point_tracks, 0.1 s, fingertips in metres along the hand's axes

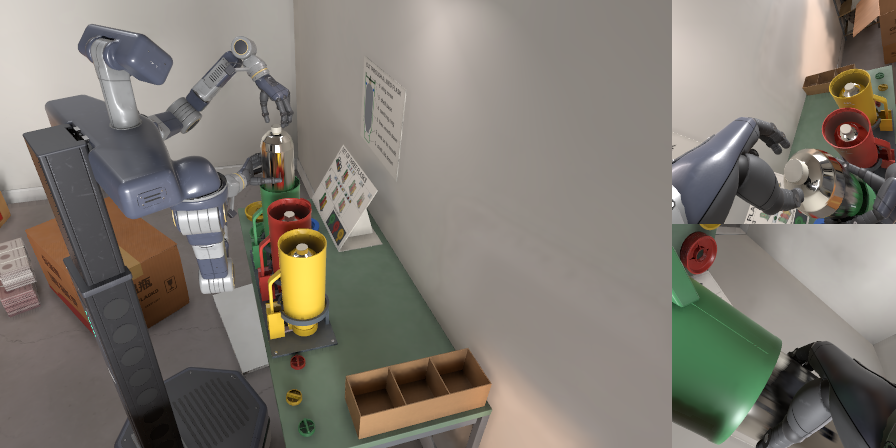R -209 -179 1583, 94 -16 29, -33 -55 77, 96, tips 14 -16 121, 22 102 125, 5 102 126, -12 101 123, -28 105 101. L -192 -330 1478, 2 83 55, -83 -29 47, 55, tips 15 -12 125, 24 -82 126, 7 -82 126, -10 -40 66, -21 -39 60. Base. Camera 1779, 2 -82 -57
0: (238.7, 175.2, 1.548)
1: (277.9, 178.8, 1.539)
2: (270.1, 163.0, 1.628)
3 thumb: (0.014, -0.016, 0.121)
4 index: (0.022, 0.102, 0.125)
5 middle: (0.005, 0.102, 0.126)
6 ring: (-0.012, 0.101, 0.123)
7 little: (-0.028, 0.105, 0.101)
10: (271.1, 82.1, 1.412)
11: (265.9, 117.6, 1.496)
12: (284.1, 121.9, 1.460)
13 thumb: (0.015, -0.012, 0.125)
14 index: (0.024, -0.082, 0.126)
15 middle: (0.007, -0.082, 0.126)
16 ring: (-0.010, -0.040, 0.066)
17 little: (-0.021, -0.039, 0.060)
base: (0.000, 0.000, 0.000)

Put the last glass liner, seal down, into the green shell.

0: (238.7, 175.1, 1.548)
1: (277.5, 178.0, 1.542)
2: (270.3, 163.4, 1.624)
3 thumb: (0.010, 0.028, 0.126)
4 index: (0.021, 0.078, 0.129)
5 middle: (0.004, 0.087, 0.126)
6 ring: (-0.013, 0.092, 0.124)
10: (271.7, 87.8, 1.423)
11: (266.3, 122.8, 1.506)
12: (284.5, 127.2, 1.470)
13 thumb: (0.015, -0.011, 0.125)
16 ring: (-0.010, -0.040, 0.065)
17 little: (-0.021, -0.039, 0.059)
